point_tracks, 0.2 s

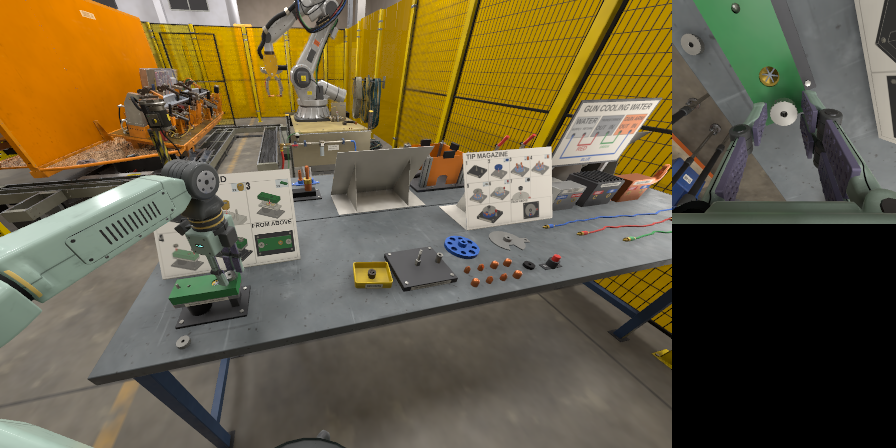R -267 119 555, 0 82 57, 21 -56 80, 35. Base. Camera 535, 0 -82 -57
0: (212.1, 232.6, 0.486)
1: (220.5, 279.6, 0.533)
2: (233.8, 263.2, 0.577)
base: (0.000, 0.000, 0.000)

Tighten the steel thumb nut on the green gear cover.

0: (212.2, 232.6, 0.486)
1: (225.3, 277.2, 0.539)
2: (229.5, 265.4, 0.571)
